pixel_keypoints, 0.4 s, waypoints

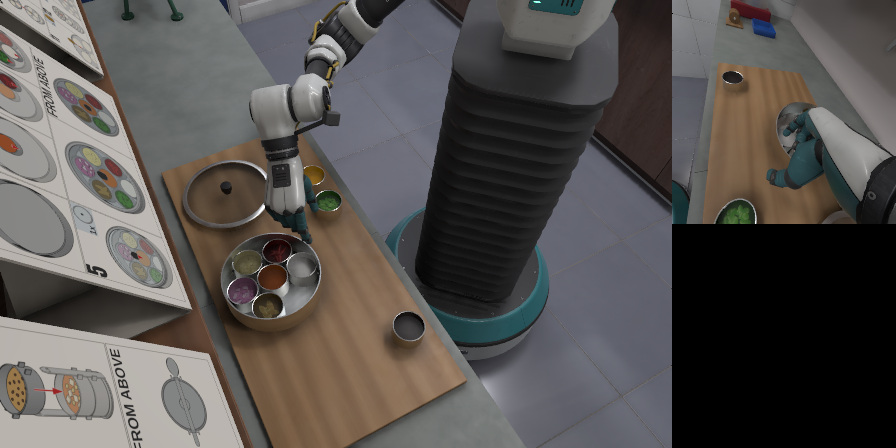R -48 -3 973, 30 59 75, -12 80 -58, 39, tips 15 9 124, 15 83 126, 6 44 74, -10 40 66, -21 39 59. Base. Camera 886, -2 -59 -80

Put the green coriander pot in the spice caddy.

R481391548496442545478473549t500500500i500500500m500500500r500500500l500500500 B500500500
